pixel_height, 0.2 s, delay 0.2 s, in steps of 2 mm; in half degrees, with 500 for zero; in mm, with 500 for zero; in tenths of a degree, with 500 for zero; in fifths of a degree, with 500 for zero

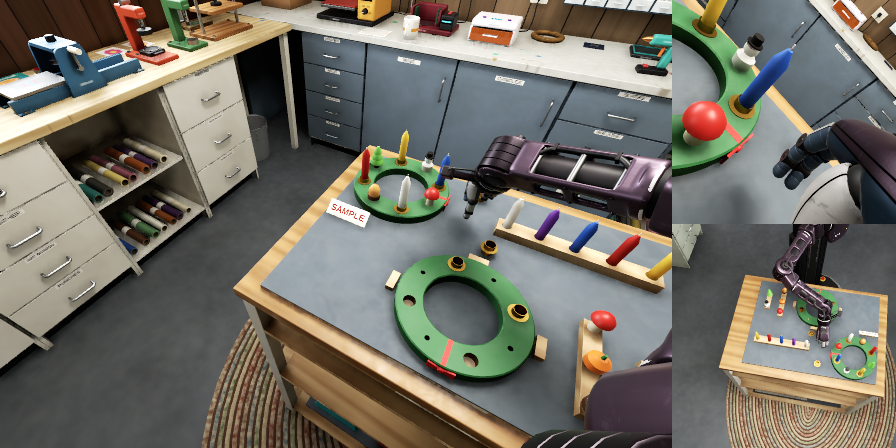R 281 458 495, 0 100 0, 38 0 93, 41, tips 13 12 104, 20 67 105, 5 66 106, -8 34 55, -18 33 50. Base. Head -20 46. Camera 1399, 0 72 69, 100 0 0

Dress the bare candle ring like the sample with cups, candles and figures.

R485183471501510499499t500500500i500501500m500500500r500500500l500500500 B500500500
